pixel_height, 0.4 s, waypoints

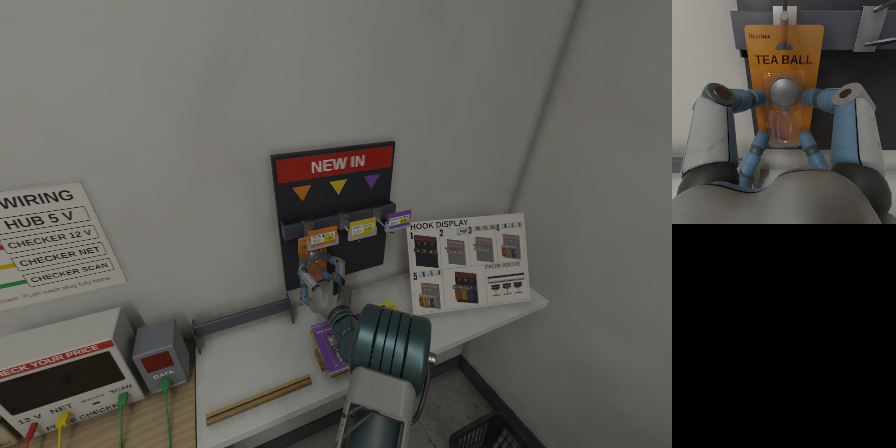R -57 512 634, -40 -8 91, 62 70 34, 69, tips 0 -43 157, 44 0 157, 0 45 157, -43 0 157. Base. Camera 729, 0 50 87, 100 0 0

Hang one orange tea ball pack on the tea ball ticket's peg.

R314269218499501500533t500482500i518500500m500517500r481500500 B500500500
